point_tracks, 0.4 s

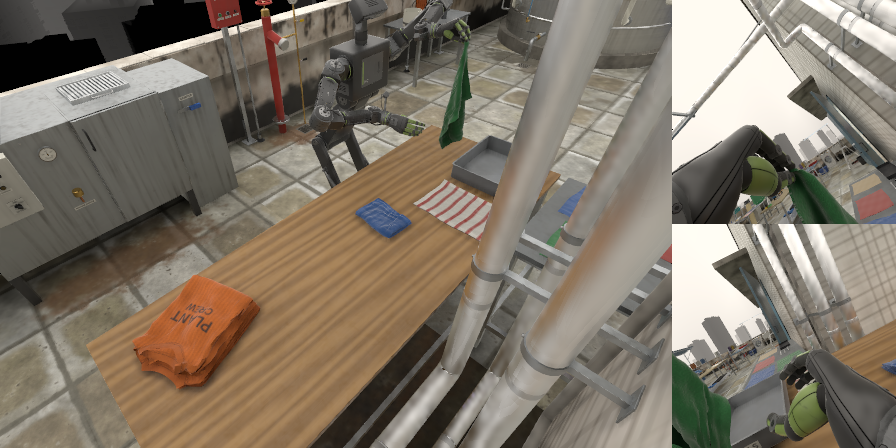R 388 -463 1725, 96 14 25, 16 45 -88, 49, tips 14 15 124, 21 79 126, 4 79 126, -13 79 122, -28 81 110. L 558 -795 1595, 70 70 -12, -32 46 83, 0, tips 14 -39 125, 23 -51 126, 4 -51 126, -12 -47 122, -28 -49 109. Base. Camera 1113, -4 -73 -68
0: (394.7, 118.2, 1.695)
1: (415.7, 122.0, 1.755)
2: (421.1, 125.2, 1.695)
3: (0.014, 0.015, 0.124)
4: (0.021, 0.079, 0.126)
5: (0.004, 0.079, 0.126)
6: (-0.013, 0.079, 0.122)
7: (-0.028, 0.081, 0.110)
10: (444.0, 20.7, 1.609)
11: (463.1, 40.5, 1.603)
12: (465.9, 36.5, 1.587)
13: (0.014, -0.039, 0.125)
14: (0.023, -0.051, 0.126)
15: (0.004, -0.051, 0.126)
16: (-0.012, -0.047, 0.122)
17: (-0.028, -0.049, 0.109)
base: (0.000, 0.000, 0.000)

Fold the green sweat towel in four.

3: (0.015, 0.015, 0.124)
5: (0.004, 0.080, 0.126)
7: (-0.028, 0.082, 0.109)
10: (444.0, 20.7, 1.609)
11: (463.1, 40.5, 1.603)
12: (465.9, 36.4, 1.586)
13: (0.019, -0.074, 0.108)
14: (0.019, -0.032, 0.117)
15: (0.005, -0.041, 0.120)
16: (-0.012, -0.048, 0.122)
17: (-0.028, -0.050, 0.109)
